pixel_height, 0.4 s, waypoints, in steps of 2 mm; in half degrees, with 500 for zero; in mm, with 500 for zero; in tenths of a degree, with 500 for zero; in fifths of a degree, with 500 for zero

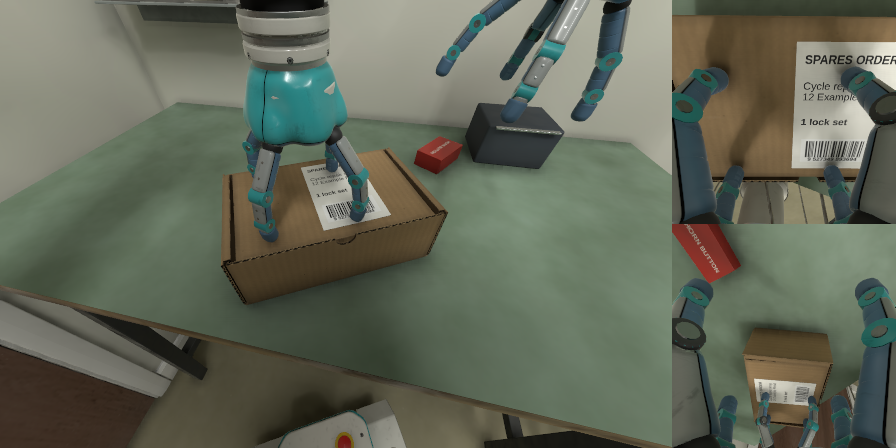R 187 87 288, -16 99 5, -43 -2 -90, 126, tips 0 -73 123, 73 0 123, 0 73 123, -72 0 123. L -34 171 212, 0 100 3, 46 -2 89, 111, tips 0 62 123, 61 0 123, 0 -62 123, -62 0 123. Base. Head -16 46. Camera 1063, 0 72 69, 100 0 0

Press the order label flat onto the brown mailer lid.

R510085488500500500499t500501500i500500500m500500500r500500500 L290167463500500500508t500504500i505500500m500496500r496500500 B500500500 E501500
